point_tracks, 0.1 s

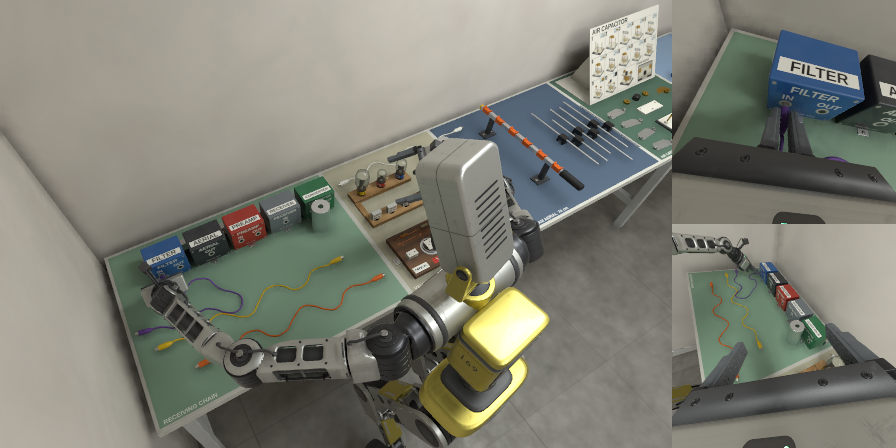R 160 -117 1174, -89 25 39, -14 -95 29, 110. L -496 162 1277, -39 -12 91, 87 -39 32, 12. Base. Camera 1156, 1 -61 -79
0: (440.0, 165.1, 1.127)
1: (400.2, 201.7, 1.155)
2: (391.3, 156.6, 1.193)
10: (164.4, 290.3, 1.168)
11: (168.3, 277.0, 1.282)
12: (157.2, 281.8, 1.272)
base: (0.000, 0.000, 0.000)

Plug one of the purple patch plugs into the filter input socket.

0: (439.9, 165.1, 1.128)
1: (400.1, 201.7, 1.156)
2: (391.2, 156.6, 1.193)
10: (163.4, 287.9, 1.172)
11: (165.2, 275.6, 1.284)
12: (158.3, 278.5, 1.278)
